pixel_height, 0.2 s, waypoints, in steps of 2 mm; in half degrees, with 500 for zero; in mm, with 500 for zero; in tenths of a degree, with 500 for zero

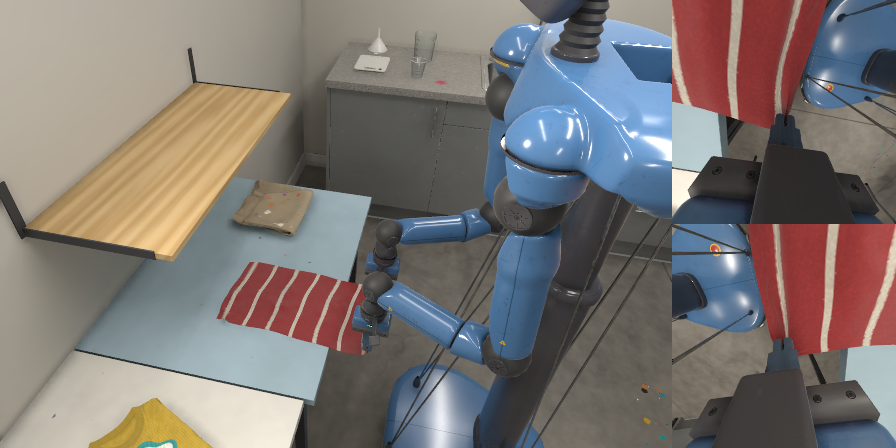R 155 1052 1003, -4 100 1, -98 -4 21, 2. L 111 1053 800, -4 100 1, 98 4 -21, 3. Base. Camera 1851, 2 62 78, 100 -2 0

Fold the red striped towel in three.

R387290399500500500502 L377346399500500501503 B500500500
